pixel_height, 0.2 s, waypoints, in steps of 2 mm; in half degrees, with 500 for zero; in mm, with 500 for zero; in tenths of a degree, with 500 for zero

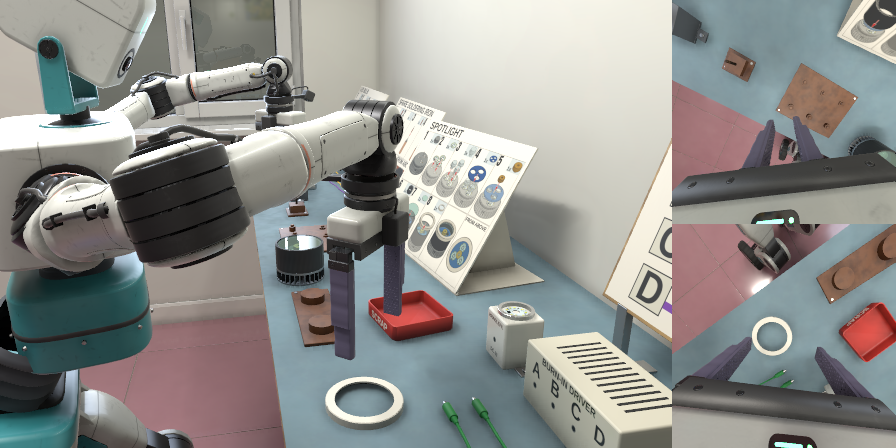R 38 361 679, 0 100 1, 53 -1 85, 118. L -134 331 1366, 0 100 0, 73 0 -68, 34. Base. Camera 1243, -1 31 95, 100 2 0

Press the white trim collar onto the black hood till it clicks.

R371356426498500500501 L282180456500500500500 B500500500
